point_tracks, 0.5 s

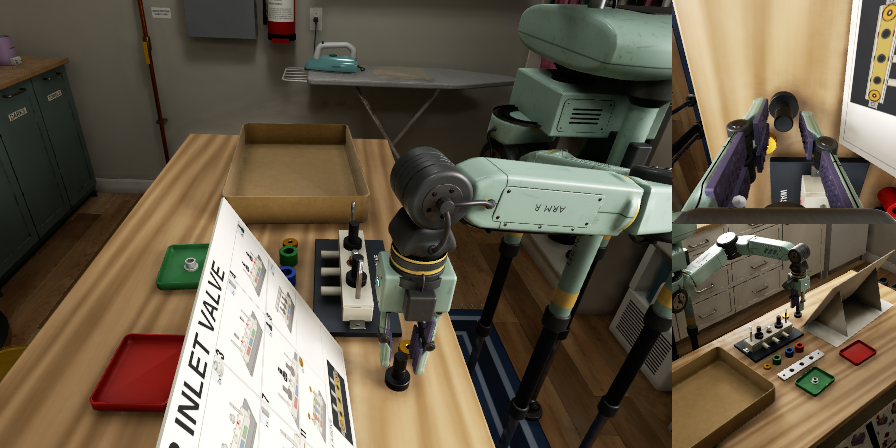R 88 171 579, -4 85 52, -100 -2 -4, 30. Base. Camera 1383, 4 -85 -52
0: (412.6, 280.8, 0.517)
1: (419.1, 351.3, 0.580)
2: (382.3, 351.1, 0.578)
base: (0.000, 0.000, 0.000)

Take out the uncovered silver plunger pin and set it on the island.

0: (415.6, 214.7, 0.546)
1: (419.5, 288.7, 0.609)
2: (388.6, 288.4, 0.607)
